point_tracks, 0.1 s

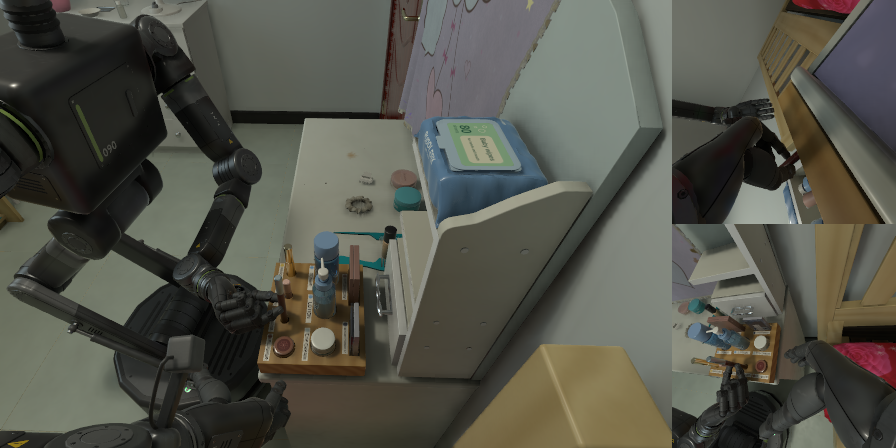R -127 203 469, -27 -8 96, 86 42 28, 96, tips 15 -12 123, 21 106 124, 4 106 125, -13 107 122, -28 104 102. L -105 144 629, 94 -22 -24, 3 -67 74, 2, tips 15 -33 125, 16 -57 126, 7 -43 71, -10 -41 63, -22 -39 56. Base. Camera 639, 0 -71 -71
0: (238.3, 438.5, 0.353)
1: (194.7, 364.0, 0.453)
2: (278.0, 390.6, 0.485)
3: (0.015, -0.012, 0.123)
4: (0.021, 0.106, 0.124)
5: (0.004, 0.106, 0.125)
6: (-0.013, 0.107, 0.122)
7: (-0.028, 0.104, 0.102)
10: (216.6, 315.5, 0.659)
11: (276.5, 299.6, 0.638)
12: (274.5, 309.9, 0.621)
13: (0.015, -0.033, 0.125)
14: (0.016, -0.057, 0.126)
15: (0.007, -0.043, 0.071)
16: (-0.010, -0.041, 0.063)
17: (-0.022, -0.039, 0.056)
base: (0.000, 0.000, 0.000)

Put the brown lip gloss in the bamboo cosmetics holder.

0: (238.5, 438.4, 0.354)
1: (194.8, 363.9, 0.453)
2: (278.1, 390.5, 0.485)
10: (217.3, 316.6, 0.661)
11: (276.9, 301.2, 0.640)
12: (275.1, 310.7, 0.625)
13: (0.015, -0.036, 0.124)
14: (0.016, -0.054, 0.124)
17: (-0.021, -0.039, 0.057)
